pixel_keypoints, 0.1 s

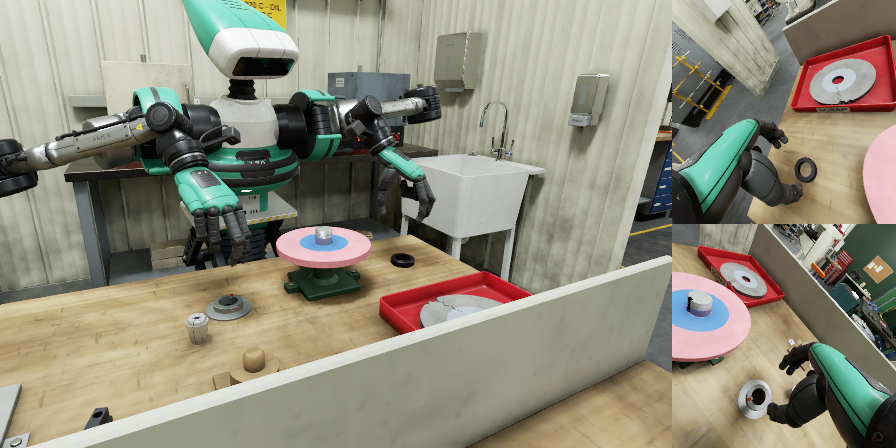R -180 43 650, 0 94 33, 73 23 -64, 52, tips 15 14 124, 24 81 126, 6 81 125, -10 41 66, -22 39 59. L 137 -23 839, -6 96 29, -93 -16 33, 63, tips 15 -8 124, 23 -87 126, 6 -86 125, -10 -40 66, -22 -39 60. Base. Camera 365, 2 -95 -33

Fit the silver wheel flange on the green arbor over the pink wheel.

R381452511375548510401569506t500497500i500499500m500500500r500500500l500500500 L572413509547492513588500516t500501500i500500500m500500500r500500499l500501500 B500500500
